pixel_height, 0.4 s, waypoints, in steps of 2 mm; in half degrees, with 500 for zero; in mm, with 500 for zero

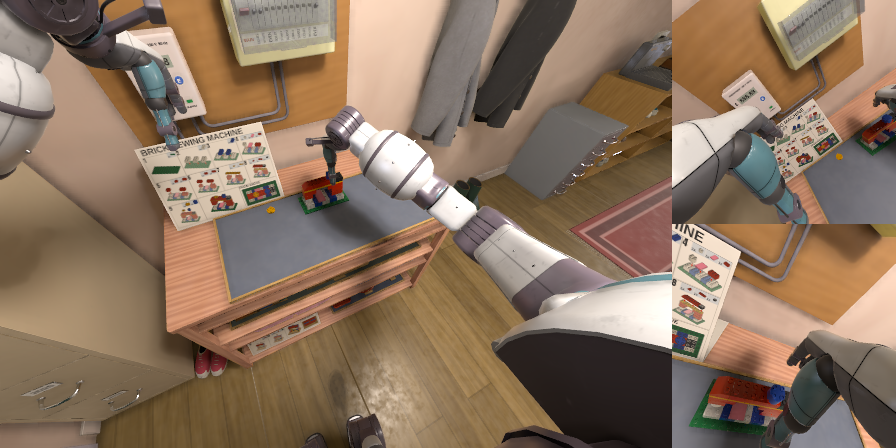R -22 560 710, -4 100 1, -16 -1 99, 82, tips 21 -13 152, 22 124 154, 8 54 93. L -324 248 457, 0 100 0, 33 0 -94, 119, tips 22 14 152, 30 -130 154, 6 -130 154. Camera 1497, 0 78 62, 100 0 0

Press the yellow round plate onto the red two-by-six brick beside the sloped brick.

R326165473500498500477t500518502i499488501m500500499 L173121625
